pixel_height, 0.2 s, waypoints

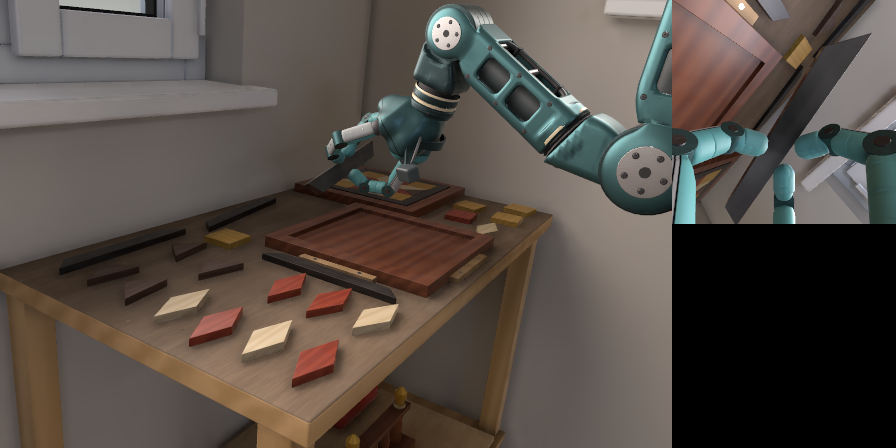R 22 173 828, -72 56 41, -56 -82 14, 25, tips 0 -24 137, 17 10 136, -16 10 136. Base. Camera 308, 3 30 95, 100 -8 0

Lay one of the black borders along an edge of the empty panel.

R345171126530472481485t500506497i500496499m500496499 B500500500
